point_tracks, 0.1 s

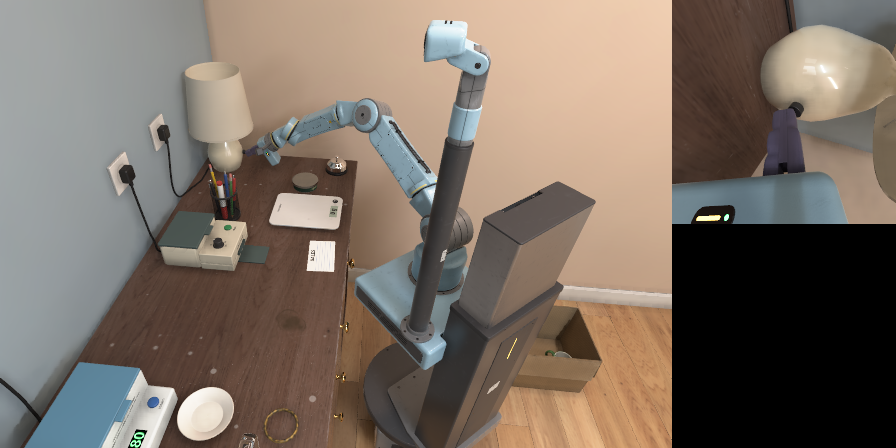R -316 -260 1564, -87 32 37, -48 -71 -51, 0. Base. Camera 852, 2 -78 -63
0: (275.6, 138.9, 1.520)
1: (250.2, 154.0, 1.569)
2: (247.1, 149.6, 1.559)
base: (0.000, 0.000, 0.000)

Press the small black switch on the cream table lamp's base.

0: (274.2, 139.2, 1.520)
1: (248.9, 154.2, 1.570)
2: (245.7, 149.8, 1.560)
